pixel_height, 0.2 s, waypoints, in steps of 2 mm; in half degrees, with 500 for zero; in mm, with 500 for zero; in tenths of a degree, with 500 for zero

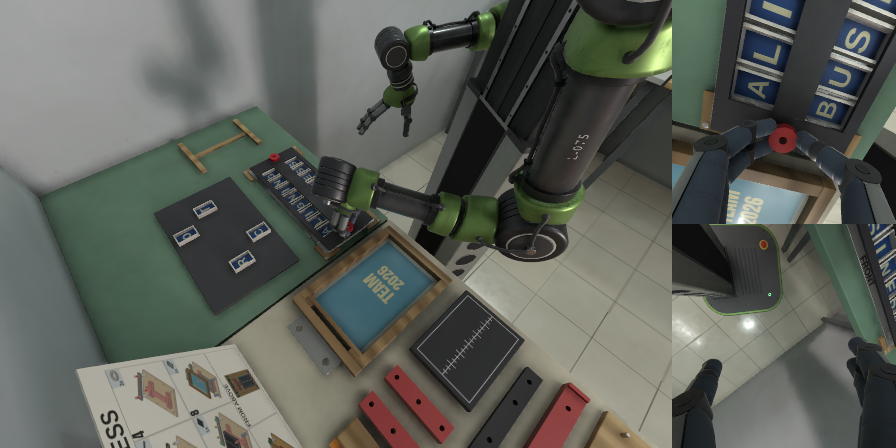R 166 578 767, -21 98 -4, -96 -22 -19, 126, tips 0 -75 146, 12 74 147, -12 74 147. L 53 647 466, 0 100 0, 60 0 80, 19, tips 0 19 144, 12 -16 145, -12 -18 145. Base. Camera 1534, 3 81 59, 100 -4 0

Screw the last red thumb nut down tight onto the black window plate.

R383129478500500500500t500500500i500500500m500500500 L347224444500509499485t500476489i500516494m500516494 B500500500
